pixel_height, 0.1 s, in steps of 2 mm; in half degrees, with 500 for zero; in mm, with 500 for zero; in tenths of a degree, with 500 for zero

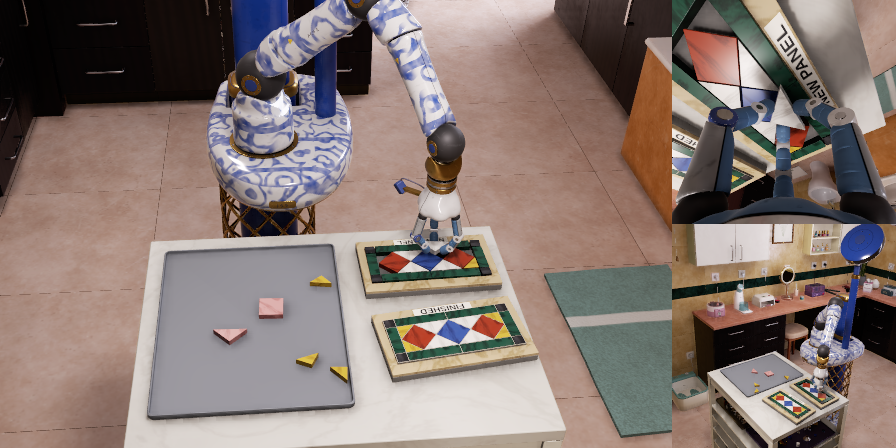R 221 1132 1406, 0 100 0, 87 0 49, 25, tips 0 -20 147, 17 10 146, -19 9 146. Base. Camera 2001, 1 61 79, 100 -1 0

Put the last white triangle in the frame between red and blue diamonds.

R440244434500488499485t500503499i496498499m504499499 B500500500
